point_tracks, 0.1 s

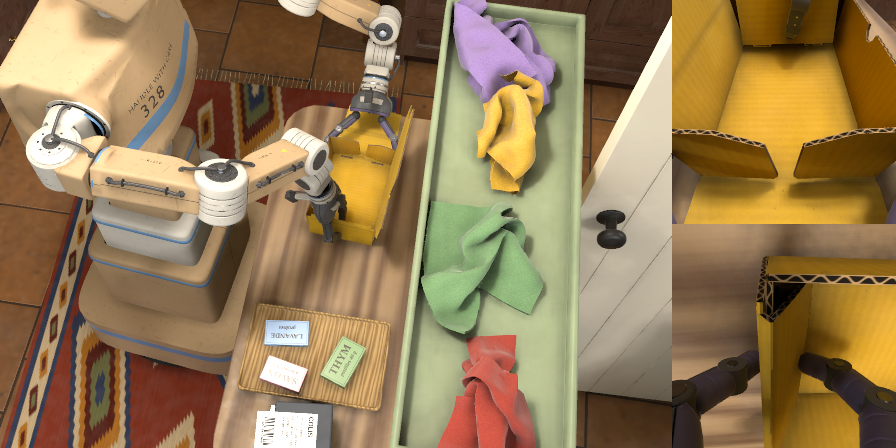R 8 5 1835, 24 46 85, 24 -88 41, 22, tips 0 -21 144, 0 18 144. L 59 -156 1920, -18 98 0, -98 -18 9, 126, tips 0 87 139, 0 -84 141. Base. Camera 1646, 1 -48 -88
0: (325.1, 198.3, 1.732)
1: (336.5, 233.8, 1.826)
2: (341.1, 216.7, 1.843)
3: (0.000, -0.021, 0.144)
4: (0.000, 0.018, 0.144)
10: (370.5, 102.9, 1.920)
11: (329.6, 149.1, 1.926)
12: (392.5, 160.1, 1.913)
13: (0.000, 0.087, 0.139)
14: (0.000, -0.084, 0.141)
base: (0.000, 0.000, 0.000)

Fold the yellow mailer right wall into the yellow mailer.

0: (325.5, 198.2, 1.737)
1: (337.1, 231.9, 1.832)
2: (339.5, 223.0, 1.842)
3: (0.000, -0.014, 0.143)
4: (0.000, 0.010, 0.143)
10: (370.3, 102.8, 1.920)
11: (329.5, 149.0, 1.926)
12: (392.2, 160.0, 1.914)
13: (0.000, 0.084, 0.140)
14: (0.000, -0.080, 0.143)
